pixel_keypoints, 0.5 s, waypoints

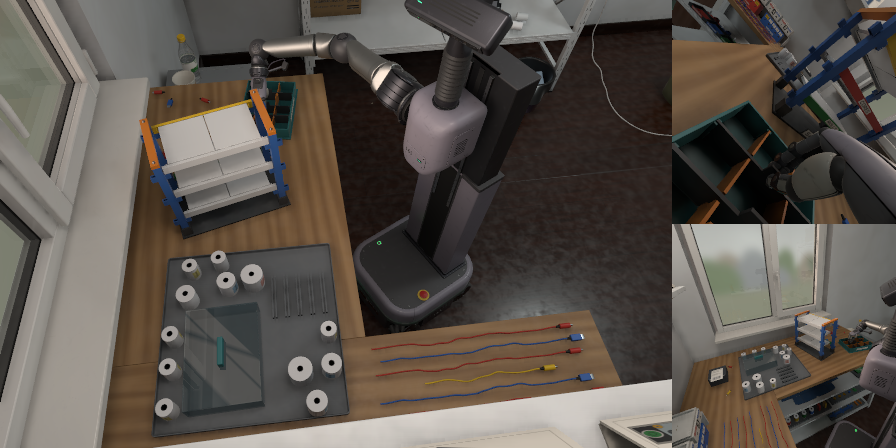R -250 -389 1626, -1 68 73, -6 73 -68, 0, tips 12 34 105, 19 46 106, 5 46 105, -8 36 47. Base. Camera 1207, 0 -54 -84

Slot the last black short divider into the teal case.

R424277489428320493426329487t500492500i500507500m500506500r500499504 B500500500
